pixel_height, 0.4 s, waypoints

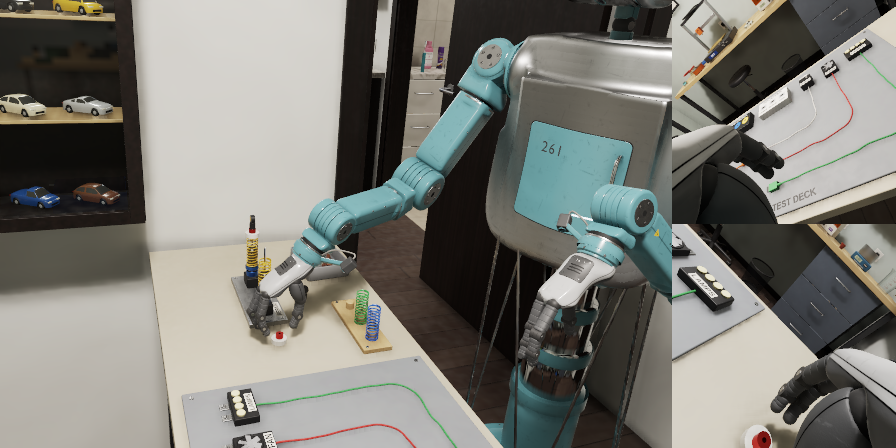R -71 604 955, 1 100 0, -92 1 -39, 41, tips 15 19 124, 24 75 125, 7 75 125. L 349 472 743, 0 100 0, 77 0 64, 96, tips 15 12 123, 21 -106 124, 4 -106 125. Base. Camera 645, 2 38 93, 100 -6 0

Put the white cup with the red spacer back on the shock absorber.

R278335016500500500501t500500500i500500500m500500500 L548339173 B500500500
